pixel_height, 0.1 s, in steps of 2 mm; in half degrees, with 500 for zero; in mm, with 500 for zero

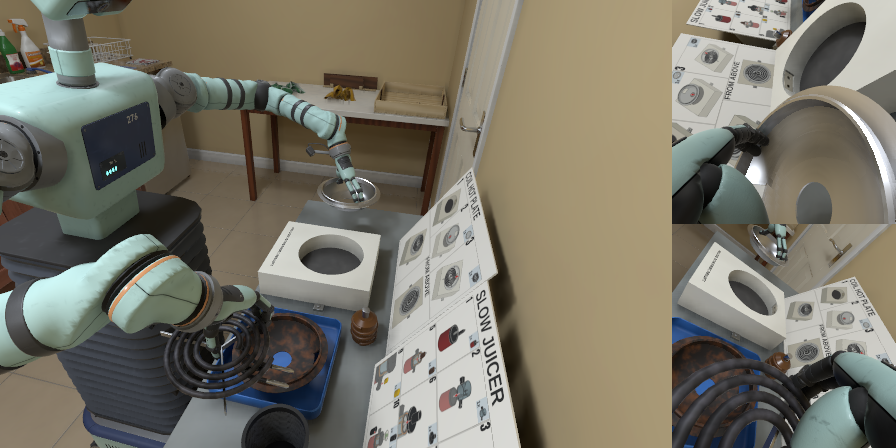R -122 415 338, 0 100 1, 66 -1 75, 56, tips 13 5 105, 18 78 107, 4 69 106. L 54 514 942, 15 98 8, -41 -1 91, 81, tips 13 29 91, 18 -109 91, 4 -109 92. Camera 1398, 2 55 84, 100 -3 0

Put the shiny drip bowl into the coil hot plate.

R238335492500500500485t500513500i499491501m500499500 L344202442499499500500t502515484i500493494m498488492
